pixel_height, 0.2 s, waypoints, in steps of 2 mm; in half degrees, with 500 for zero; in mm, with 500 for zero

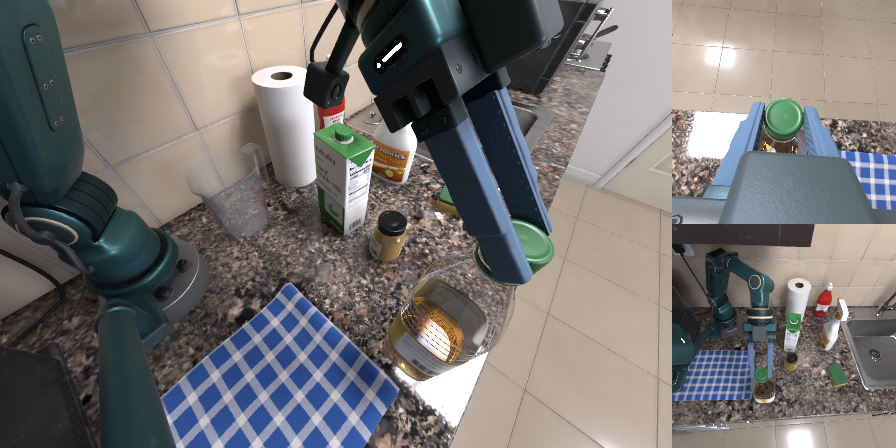R 117 124 90, 52 71 -48, -68 -1 -74, 35. Camera 1311, 0 77 64, 100 0 0

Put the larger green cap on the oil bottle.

R517240593500524499490
